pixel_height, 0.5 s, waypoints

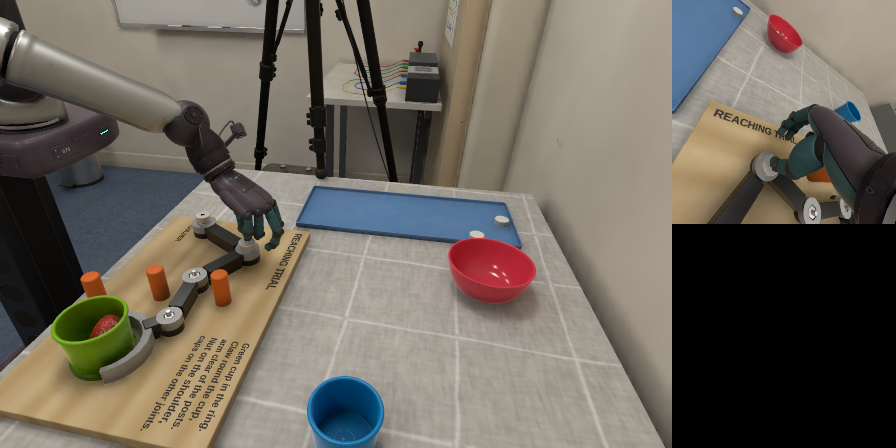R -139 422 640, 0 100 1, 91 0 -42, 36, tips 16 22 125, 24 73 126, 6 73 125, -10 40 66, -21 39 59. Base. Camera 498, 1 52 85, 100 -1 0

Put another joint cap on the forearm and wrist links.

R255213129500500500501t499499500i500500500m500501500r500500500l500500500 B500500500
